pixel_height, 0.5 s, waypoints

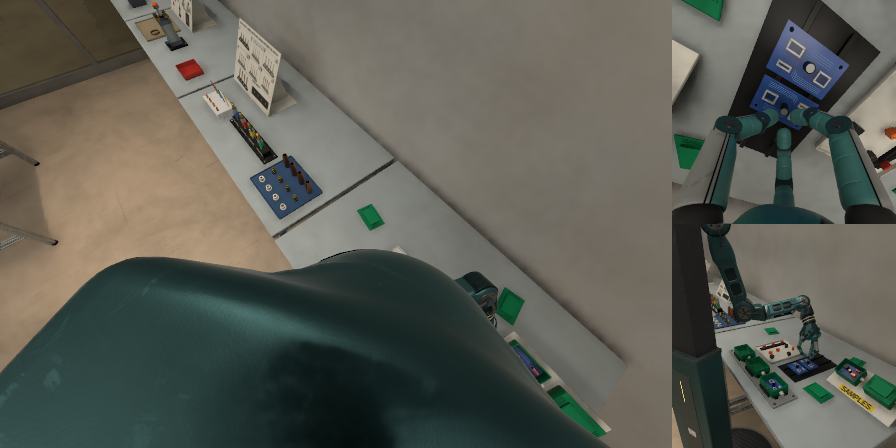R 388 792 38, 0 100 0, -61 0 79, 18, tips 0 -17 153, 15 9 152, -15 9 152. Base. Camera 859, 0 90 43, 100 0 0

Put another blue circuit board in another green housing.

R450318038500500500504t500497499i500500500m498501500 B500500500
